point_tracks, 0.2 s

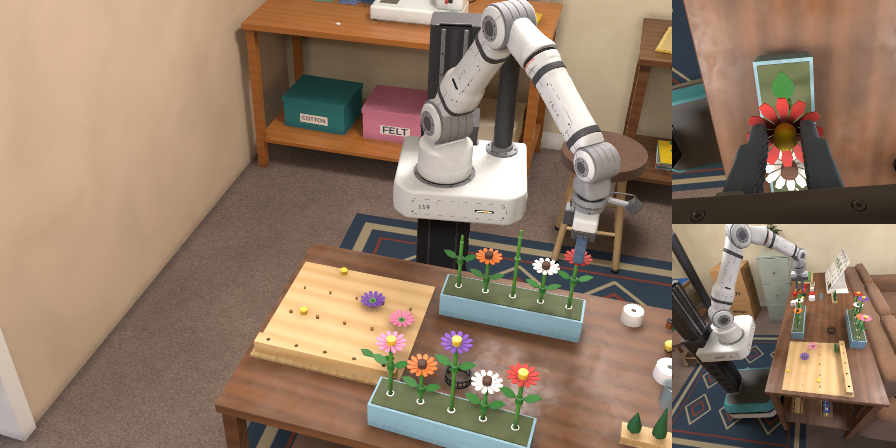R 514 61 1715, 2 81 59, -33 56 -76, 24. Base. Camera 1279, -3 -81 -58
0: (587.5, 205.4, 1.644)
1: (579.5, 245.9, 1.731)
2: (577.4, 258.2, 1.698)
base: (0.000, 0.000, 0.000)

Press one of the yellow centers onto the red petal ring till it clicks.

0: (587.7, 203.8, 1.642)
1: (579.8, 243.4, 1.732)
2: (577.3, 257.8, 1.693)
